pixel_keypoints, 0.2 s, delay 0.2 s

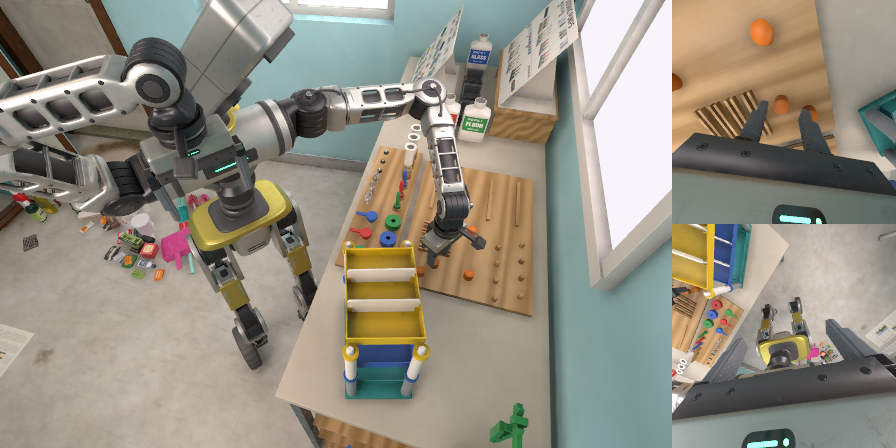R -198 -45 593, 4 62 78, -85 43 -30, 110. L 278 89 1018, 4 62 78, -78 51 -37, 44. Base. Camera 929, -4 -62 -78

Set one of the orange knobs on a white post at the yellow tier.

R348367500 L608505504590553506609538501 B500500500
